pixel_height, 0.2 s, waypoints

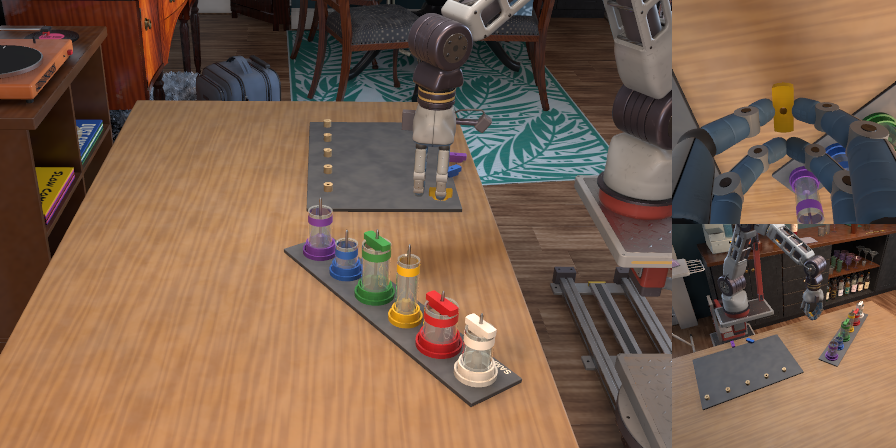R 166 640 1297, 0 100 0, -15 0 -99, 11, tips 18 -14 146, 18 14 146, -18 7 146, -18 -4 146. Base. Camera 772, 1 48 88, 100 -1 0

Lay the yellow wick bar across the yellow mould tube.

R426189142500519500489t500509496i500487494m500487493r500514493 B500500500
